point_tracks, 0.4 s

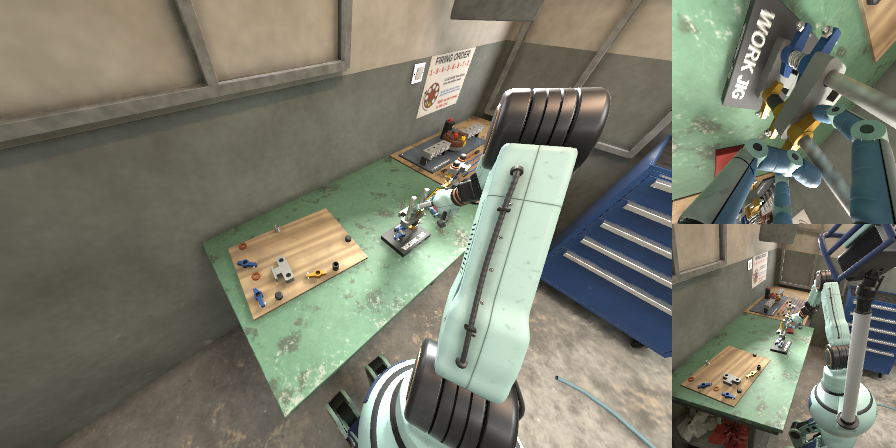R 329 -43 832, -32 25 91, -49 -87 7, 64, tips 0 28 102, 41 20 147, -42 20 147. Base. Head -37 47. Camera 709, 0 -69 -73
0: (449.0, 200.2, 0.722)
1: (429.5, 221.2, 0.829)
2: (417.8, 201.7, 0.834)
3: (0.000, 0.028, 0.102)
4: (0.041, 0.020, 0.147)
5: (-0.042, 0.020, 0.147)
base: (0.000, 0.000, 0.000)
head: (-0.652, 0.815)

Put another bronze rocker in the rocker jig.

0: (449.0, 200.2, 0.722)
1: (430.9, 223.7, 0.828)
2: (416.3, 199.3, 0.835)
3: (0.000, 0.028, 0.099)
4: (0.055, 0.029, 0.146)
5: (-0.055, 0.028, 0.146)
